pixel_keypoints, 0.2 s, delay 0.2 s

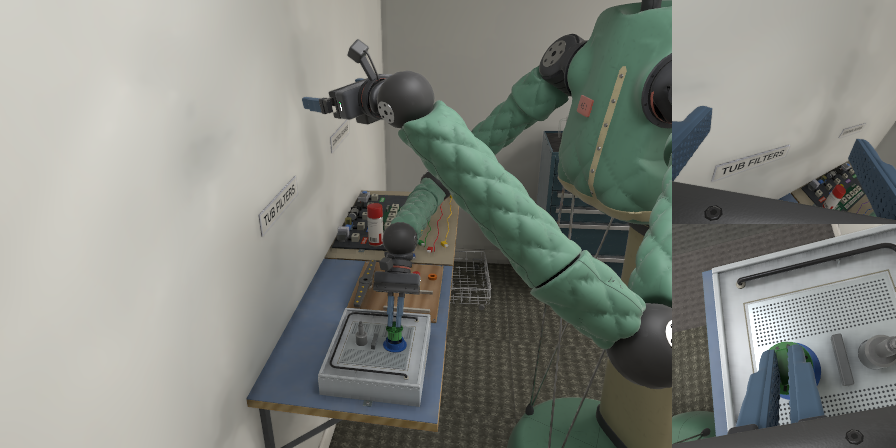R 144 242 1312, -9 98 -20, -97 -4 24, 9. L -1 -244 999, -53 -25 81, 82 -39 41, 110. Camera 884, -7 -91 -41

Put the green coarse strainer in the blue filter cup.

R560582505561654506553653504 L535310500526290500469320500
